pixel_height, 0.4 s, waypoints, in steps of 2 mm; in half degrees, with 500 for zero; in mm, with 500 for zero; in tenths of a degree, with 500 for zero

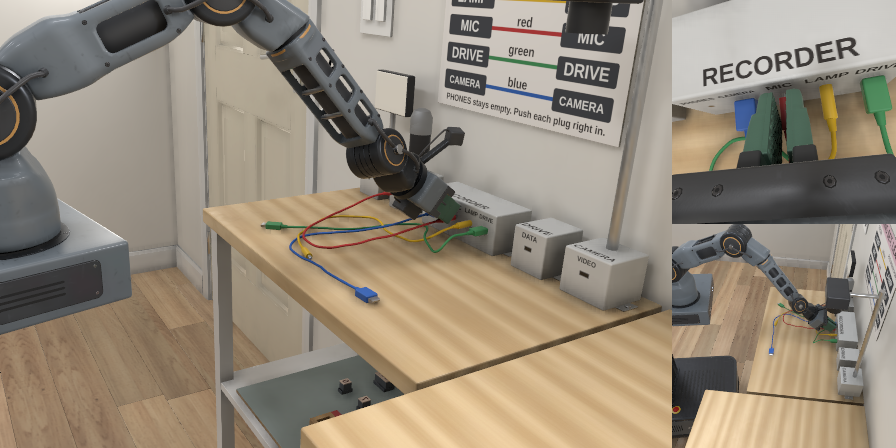R 197 350 1095, 68 59 44, 50 6 -86, 9. Base. Camera 1207, 1 33 94, 100 -3 0

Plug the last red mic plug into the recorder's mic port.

R451207429501500499491 B500500500
